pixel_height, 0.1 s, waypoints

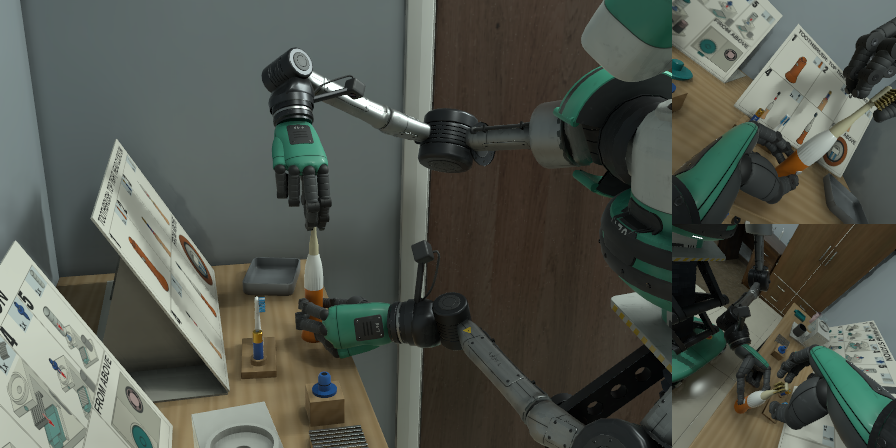R -37 362 1045, 0 100 0, 22 0 -98, 34, tips 15 22 125, 24 71 125, 6 71 125, -10 40 66, -22 39 60. L -35 508 1038, -55 21 81, 82 -1 57, 20, tips 17 -26 125, 27 -61 126, 8 -62 125, -10 -40 58, -21 -40 53. Base. Camera 562, 0 34 94, 100 1 0

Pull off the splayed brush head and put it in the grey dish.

R311237164500500500501t500500500i500501500m500500501r500499499l500500500 L314308052500500500486t503458481i493522490m498518491r500499498l500499499 B500500500
